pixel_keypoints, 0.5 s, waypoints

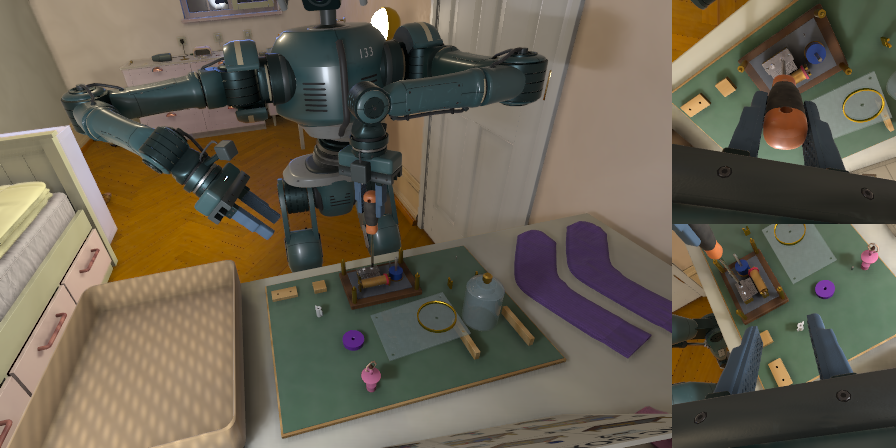R -120 -1 673, 76 57 30, -8 55 -83, 41. L 70 -32 748, 8 83 55, 84 24 -48, 30. Base. Camera 590, -7 -84 -55

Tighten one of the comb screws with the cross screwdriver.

R376438500 L533391501539472523530477481
